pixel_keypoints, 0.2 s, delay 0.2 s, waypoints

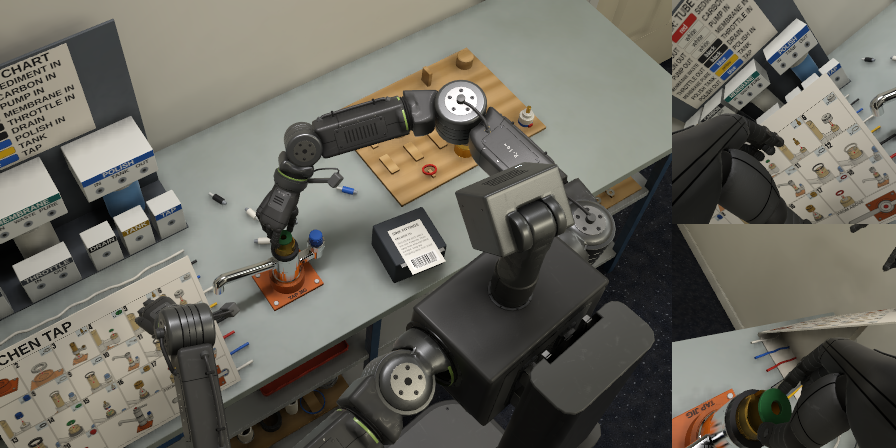R -103 25 1690, 0 55 83, -54 70 -47, 18, tips 13 17 104, 13 59 105, 5 37 56, -8 35 50, -18 34 45. L -267 178 1434, 0 55 83, 65 64 -42, 81, tips 13 10 103, 18 -89 104, 3 -90 105, -11 -90 102, -24 -88 86. Base. Camera 1597, 1 -55 -83

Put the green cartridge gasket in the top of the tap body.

R444465500450510499443524503t500506499i501494499m500500500r500499501l500500500 L327607500356691500322628500 B500501500
